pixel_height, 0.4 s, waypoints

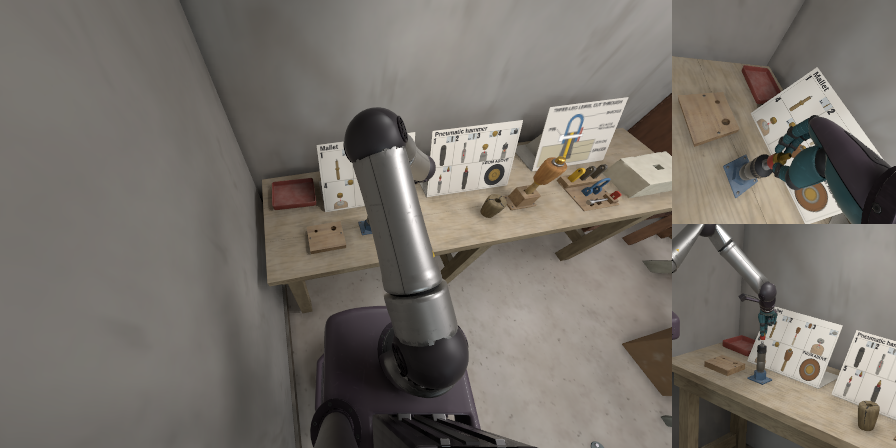R 151 719 580, 0 100 0, -71 0 71, 13, tips 15 33 124, 24 61 125, 6 62 125, -10 43 56, -22 41 51. Camera 945, 0 85 53, 100 0 0

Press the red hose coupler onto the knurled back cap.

R375197208499500500488t502521493i498490497m500489496r501499501l501499501
